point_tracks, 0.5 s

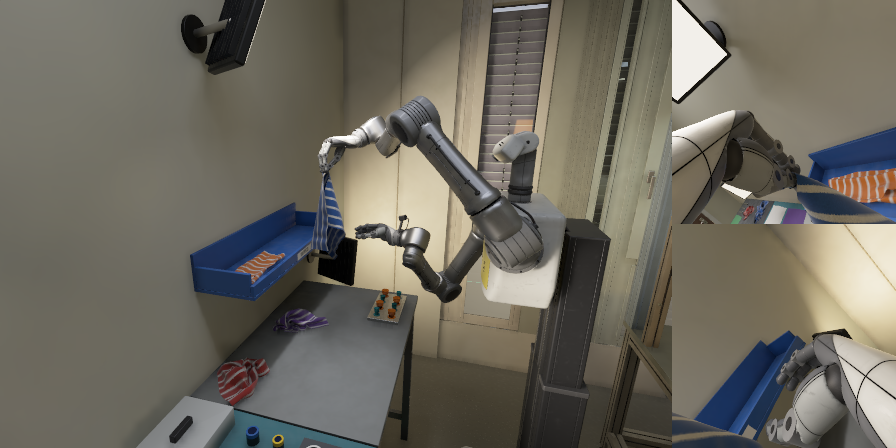R 88 35 1431, -99 13 7, 4 -28 96, 45, tips 14 20 134, 24 81 136, 7 82 135, -12 82 131. L -38 -186 1266, -40 92 -4, 85 39 37, 0, tips 18 -46 135, 28 -54 136, 7 -52 136, -11 -52 132. Base. Camera 831, -1 -96 -28
0: (389.3, 228.3, 1.422)
1: (358.2, 234.8, 1.400)
2: (357.8, 229.7, 1.462)
3: (0.014, 0.020, 0.134)
4: (0.024, 0.081, 0.136)
5: (0.007, 0.082, 0.135)
6: (-0.012, 0.082, 0.131)
10: (337.9, 136.1, 1.271)
11: (326.3, 169.4, 1.270)
12: (321.3, 166.8, 1.263)
13: (0.018, -0.046, 0.135)
14: (0.028, -0.054, 0.136)
15: (0.007, -0.052, 0.136)
16: (-0.011, -0.052, 0.132)
base: (0.000, 0.000, 0.000)

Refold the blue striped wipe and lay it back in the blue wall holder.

0: (387.9, 227.5, 1.401)
1: (356.3, 234.1, 1.379)
2: (356.0, 229.0, 1.441)
3: (0.013, 0.020, 0.134)
4: (0.024, 0.080, 0.136)
6: (-0.012, 0.081, 0.131)
10: (332.2, 126.7, 1.258)
11: (323.6, 161.4, 1.259)
12: (318.5, 159.2, 1.250)
13: (0.020, -0.070, 0.125)
14: (0.022, -0.040, 0.130)
15: (0.006, -0.044, 0.132)
